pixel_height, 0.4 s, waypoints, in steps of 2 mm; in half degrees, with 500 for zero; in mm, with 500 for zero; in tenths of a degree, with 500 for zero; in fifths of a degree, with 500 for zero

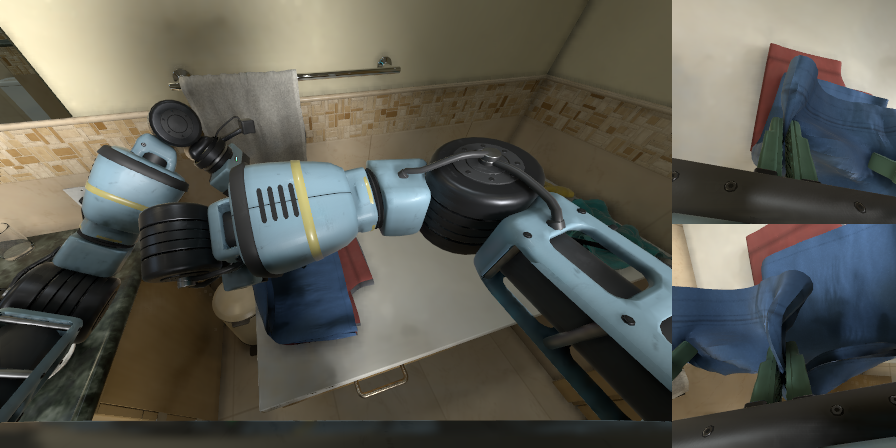R -134 358 265, 14 83 55, 28 49 -82, 6. L -155 326 399, 54 83 11, 24 -3 -97, 6. Base. Head 0 46. Camera 1332, 0 72 70, 100 0 0

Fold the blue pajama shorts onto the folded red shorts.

R278252485499507493498 L277199498500500500502 B500500500 E500500
